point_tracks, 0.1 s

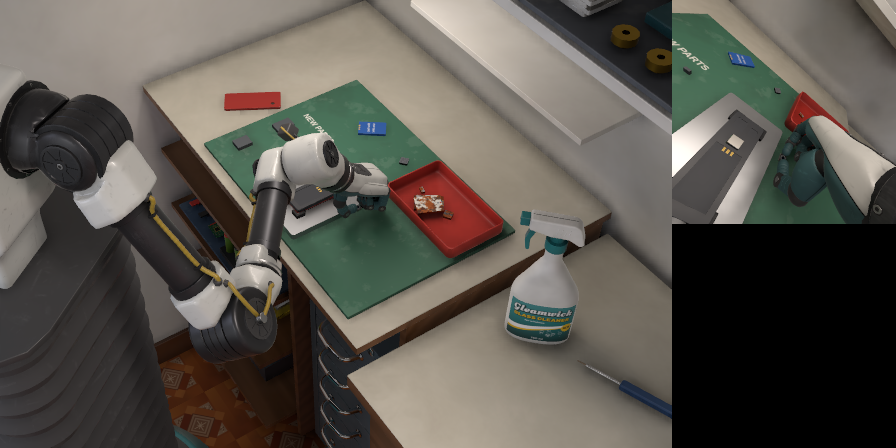R 42 -23 1748, 1 68 73, 82 -43 39, 0, tips 17 35 106, 19 57 108, 7 43 67, -10 41 60, -21 40 54. Base. Camera 2172, -1 -68 -73
0: (359.2, 160.3, 1.660)
1: (354.0, 212.5, 1.744)
2: (363.4, 207.6, 1.752)
3: (0.017, 0.035, 0.106)
4: (0.019, 0.057, 0.108)
5: (0.007, 0.043, 0.067)
6: (-0.010, 0.041, 0.060)
7: (-0.021, 0.040, 0.054)
base: (0.000, 0.000, 0.000)

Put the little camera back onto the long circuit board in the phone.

0: (353.5, 146.8, 1.663)
1: (347.4, 198.7, 1.748)
2: (356.7, 194.0, 1.756)
3: (0.017, 0.036, 0.105)
4: (0.019, 0.054, 0.106)
6: (-0.010, 0.041, 0.059)
7: (-0.021, 0.040, 0.055)
